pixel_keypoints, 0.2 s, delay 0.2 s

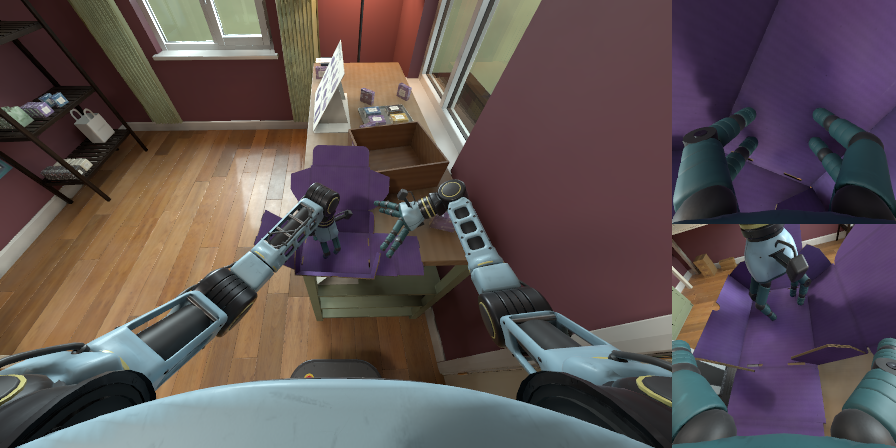R 129 14 682, -82 39 42, 3 -70 71, 112, tips 18 -94 113, 19 94 113, -19 94 113, -19 -94 113. L -35 66 739, 0 58 82, 45 73 -52, 58, tips 19 38 131, 19 -37 131, -19 -38 131, -19 37 131. Base. Head 0 54. Camera 1477, 0 -58 -81

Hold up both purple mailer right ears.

R570497512534544509532498511t500501501i500499501m500499500r500501500 L487500512494547506483516513t501501501i500499500m500501500r500502500 B500500500
